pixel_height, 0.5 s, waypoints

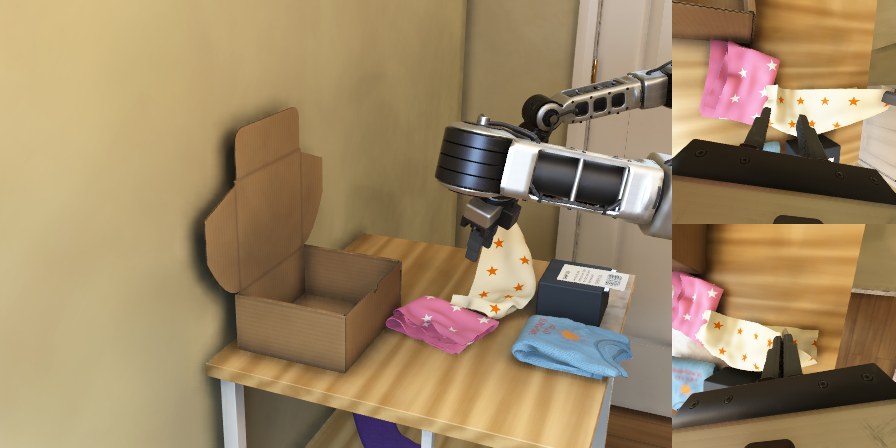R 318 517 1503, -34 94 -3, 8 6 100, 2. L 247 512 1302, -10 92 38, 62 -24 74, 36. Base. Camera 652, 0 34 94, 100 0 0

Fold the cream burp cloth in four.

R500182199496480515498 L471258144486486490500 B500500500
